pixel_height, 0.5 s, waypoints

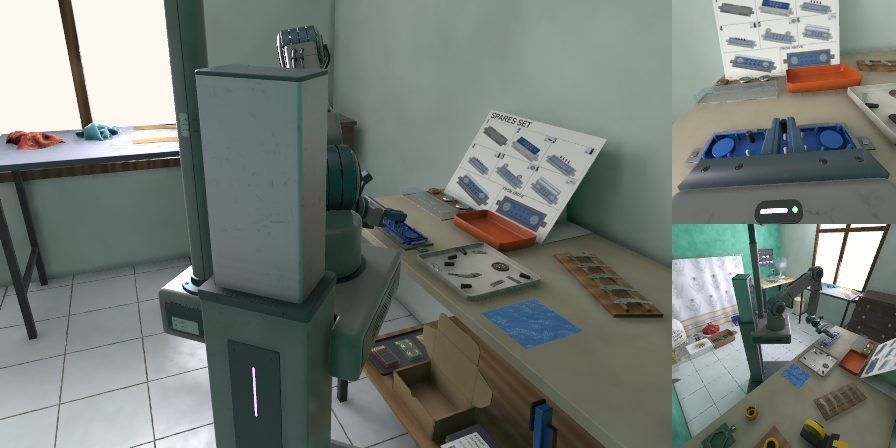R 183 486 1174, 88 29 39, 41 0 -91, 9. Base. Camera 533, 1 40 92, 100 -2 0

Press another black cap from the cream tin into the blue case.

R398221029500500500498 B500500500
